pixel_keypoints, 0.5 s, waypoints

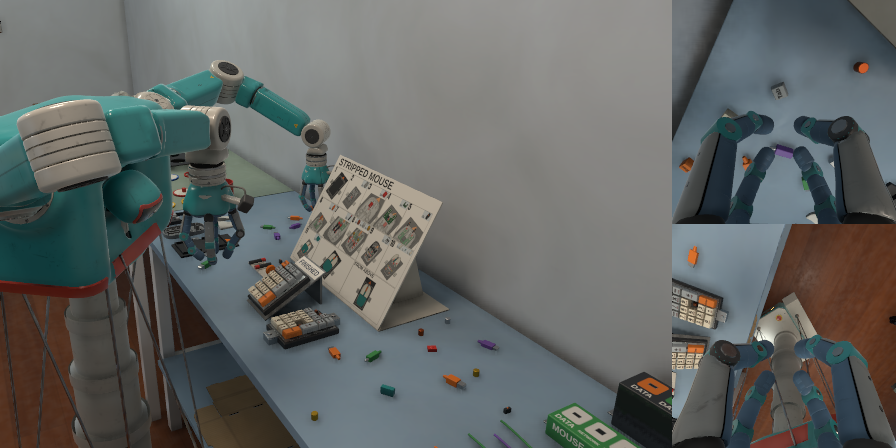R -207 48 1073, 0 93 36, -99 4 -11, 29, tips 0 -21 123, 22 0 123, 0 21 123, -21 0 123. L -55 -50 1823, 0 93 37, 34 34 -88, 30, tips 0 21 123, 21 0 123, 0 -22 123, -21 0 123. Base. Camera 702, 1 -93 -37

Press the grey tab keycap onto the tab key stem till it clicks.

R372440500t500500500i500500500m500501500r500500500 L488437508487501504489490510t500501500i500500500m500500500r500500500 B500500500
